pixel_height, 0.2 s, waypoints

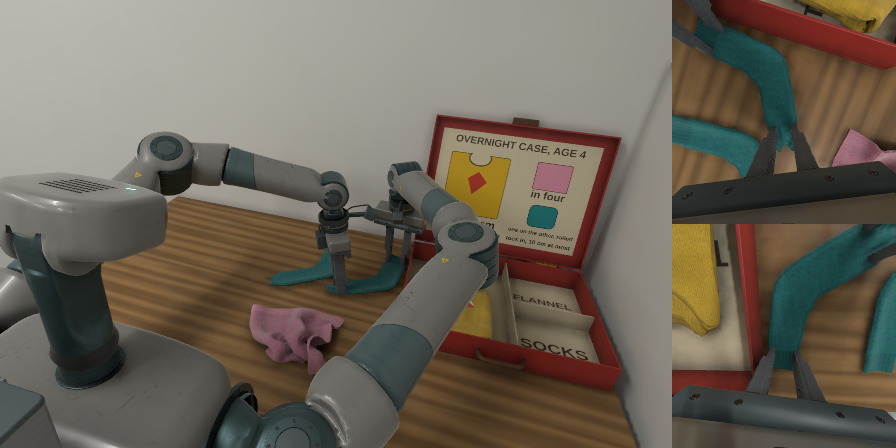R 206 635 986, 5 99 12, -92 0 40, 31. L 49 635 855, 13 99 3, 18 0 -98, 25. Base. Camera 651, 3 48 88, 100 -6 0

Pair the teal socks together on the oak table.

R395258015500500500496 L339284014500500500499 B500500500
